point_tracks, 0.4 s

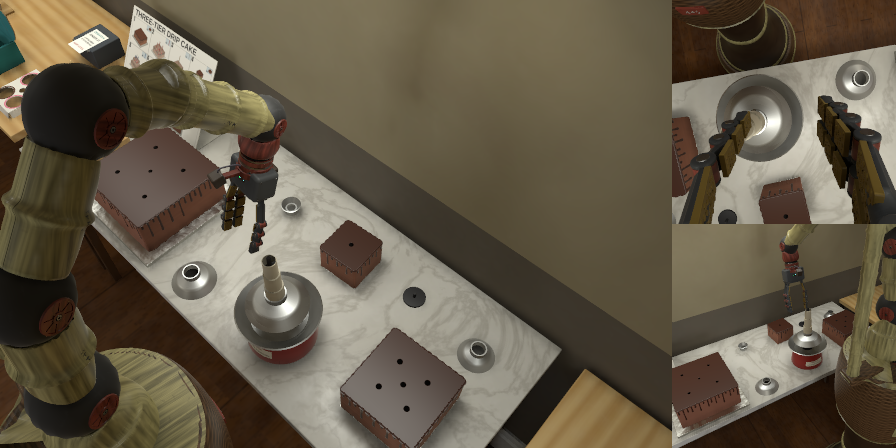R -190 17 1216, -22 73 65, -63 -62 48, 69. Base. Camera 1356, -2 -60 -80
0: (250.1, 186.4, 1.138)
1: (254.6, 245.1, 1.194)
2: (230.7, 218.1, 1.237)
base: (0.000, 0.000, 0.000)

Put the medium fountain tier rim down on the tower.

0: (220.0, 195.1, 1.207)
1: (229.8, 248.2, 1.270)
2: (208.0, 222.5, 1.312)
